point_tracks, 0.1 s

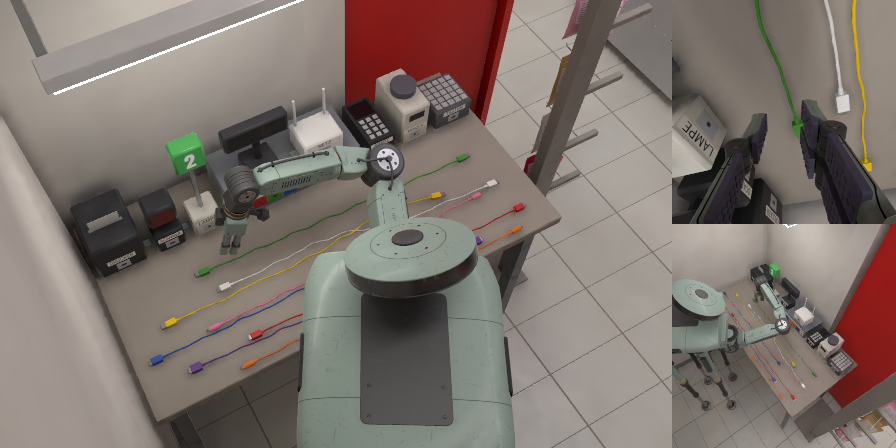R -278 48 1964, -24 56 79, 17 83 -53, 31. Base. Camera 1771, -1 -54 -84
0: (233.5, 215.0, 1.869)
1: (226.3, 233.2, 1.978)
2: (228.1, 249.8, 1.951)
base: (0.000, 0.000, 0.000)

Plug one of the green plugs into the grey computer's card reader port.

0: (221.1, 221.3, 1.874)
1: (214.9, 240.5, 1.981)
2: (219.2, 256.6, 1.955)
